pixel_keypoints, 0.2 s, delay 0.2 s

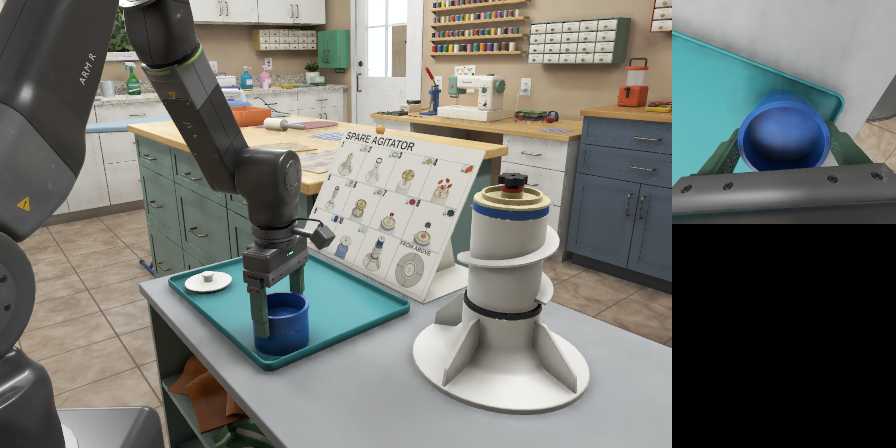R -88 142 808, 2 95 31, -45 29 -84, 91. Base. Camera 437, -2 -95 -31

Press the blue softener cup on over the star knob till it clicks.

R442498486463588483429629492 B500500500
